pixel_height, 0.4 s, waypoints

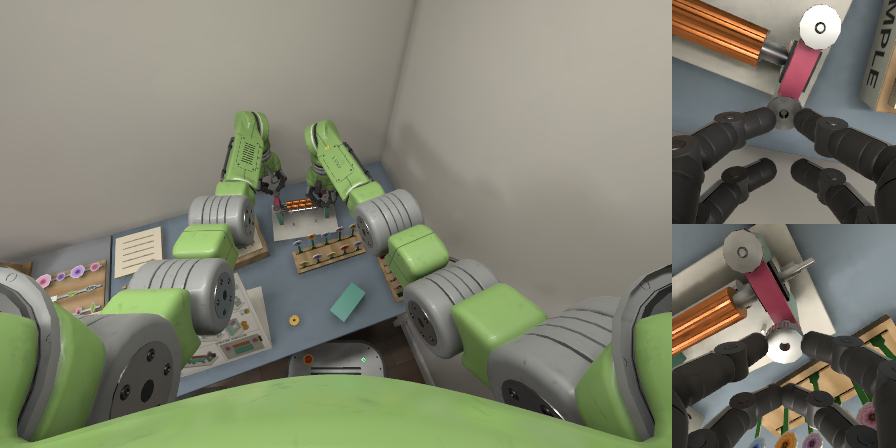R -40 751 483, -3 100 -6, 96 2 -29, 18, tips 18 -16 146, 18 18 146, -18 4 145, -18 -7 145. L -213 760 544, 0 100 0, -87 0 -50, 10, tips 19 13 146, 18 -13 147, -18 -12 146, -18 13 146. Base. Head 0 62. Camera 894, 0 88 47, 100 0 0

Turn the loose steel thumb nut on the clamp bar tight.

R322199143500500500485t500509497i501486495m500487494r500512494 L268189133500391500499t500500500i500500500m500500500r500500500 B500500500
